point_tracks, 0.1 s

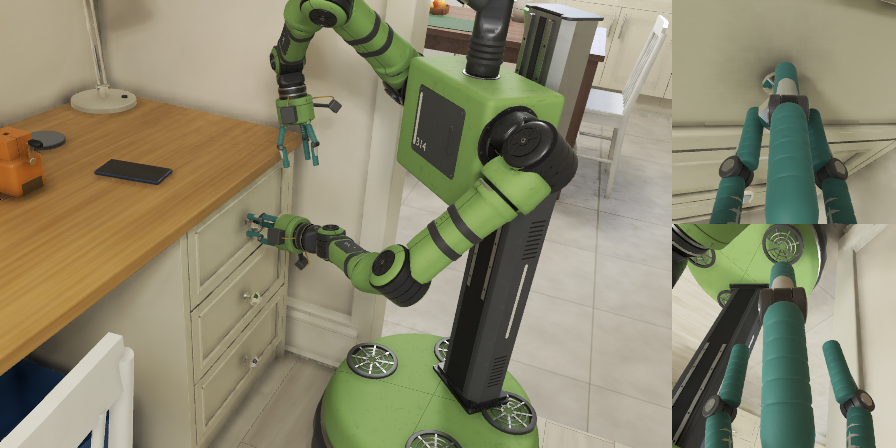R -76 -148 1414, 13 94 33, -73 -13 67, 67. L -191 2 1449, -79 -17 59, 37 -90 24, 34. Camera 1347, 8 -87 -49
0: (294.2, 107.6, 1.375)
1: (315.5, 160.4, 1.385)
2: (289.2, 158.1, 1.443)
10: (292.3, 232.9, 1.378)
11: (259.0, 213.8, 1.456)
12: (250.0, 234.2, 1.443)

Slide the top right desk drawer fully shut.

0: (292.8, 108.2, 1.377)
1: (314.2, 161.0, 1.387)
2: (287.9, 158.7, 1.445)
10: (289.2, 232.5, 1.382)
11: (253.0, 220.2, 1.454)
12: (249.7, 227.8, 1.450)
